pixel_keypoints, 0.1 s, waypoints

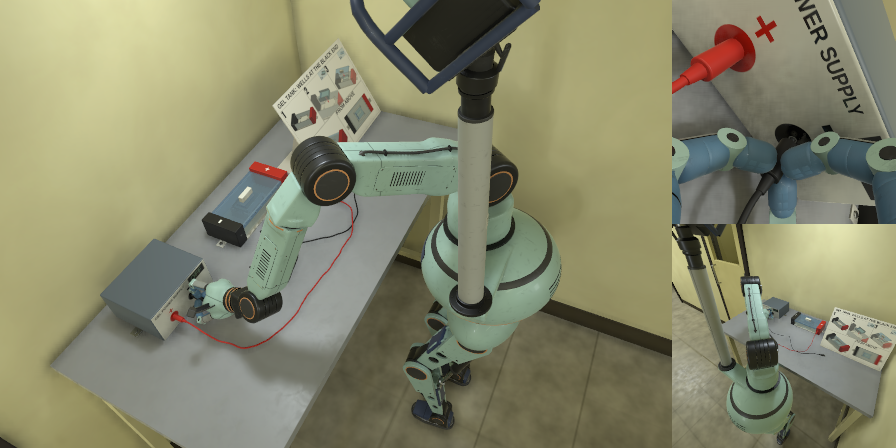R -349 183 1283, -73 5 68, 16 -96 24, 7, tips 0 -14 132, 7 3 129, -13 6 132. Base. Camera 1078, -9 -67 -74

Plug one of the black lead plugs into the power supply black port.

R384606505357609506358598504t499517486i493495496m519485480 B500500500
